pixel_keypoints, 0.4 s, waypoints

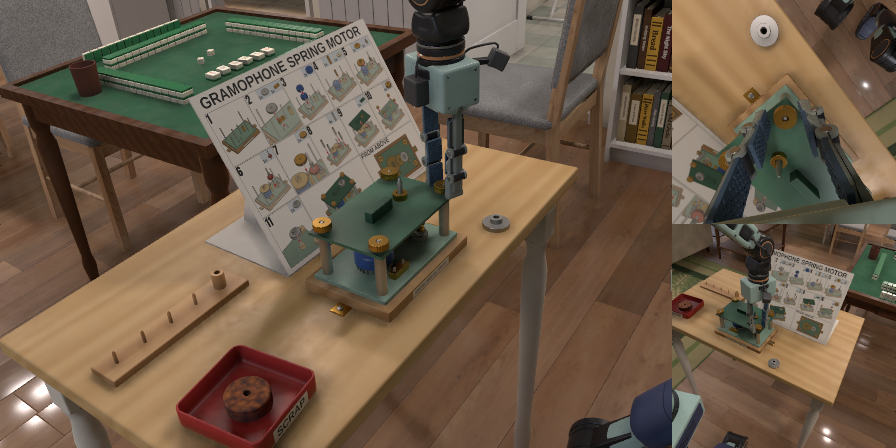R 159 -69 1002, 11 84 53, 45 44 -78, 37. Camera 611, -10 -84 -53

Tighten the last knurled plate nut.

R605315501586430483626428518
